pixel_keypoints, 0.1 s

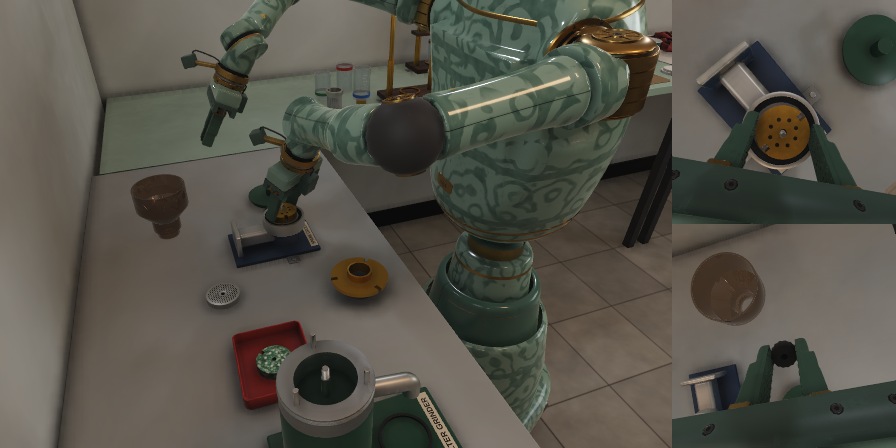R -271 -183 1040, -44 82 37, -30 -53 79, 24. L -107 -33 978, -30 65 70, 55 -47 68, 53. Base. Camera 604, -1 -83 -56

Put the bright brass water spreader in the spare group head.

R392291500373375502371364498 L460407500459459505432489495 B500500500
